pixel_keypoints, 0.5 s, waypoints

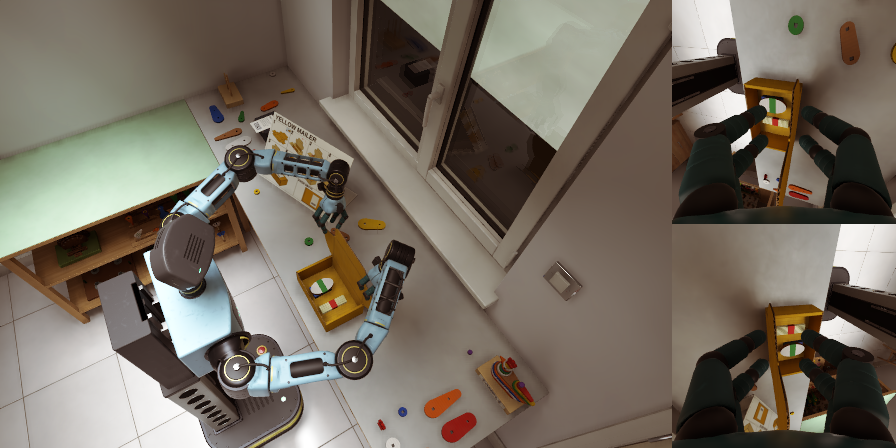R 112 205 1316, -27 55 79, -84 26 -47, 36, tips 18 -26 131, 19 26 131, -19 25 131, -19 -26 131. L -24 3 1454, -14 73 66, 83 -28 48, 35, tips 19 26 131, 19 -26 131, -19 -26 131, -19 26 131. Base. Camera 2197, 0 -56 -83

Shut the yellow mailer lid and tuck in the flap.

R544588543538607540524615541t500501499i500500500m500500500r500500500 L497479540500513539484520536t500500500i500500500m500500500r500500500
